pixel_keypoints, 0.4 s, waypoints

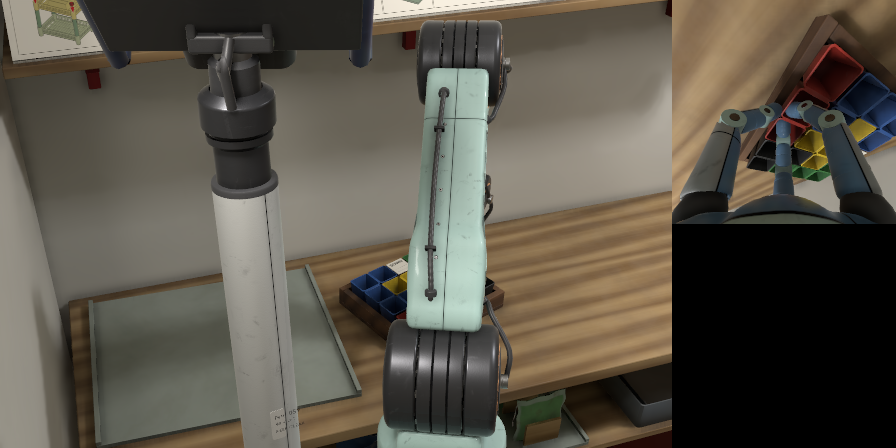R 190 149 1496, -4 79 61, -61 -50 62, 7, tips 0 -11 146, 10 5 146, -11 5 146. Base. Camera 996, -1 -84 -55

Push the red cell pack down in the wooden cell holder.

R614546502610629503601620500t500510495i486492491m514494492 B500500500
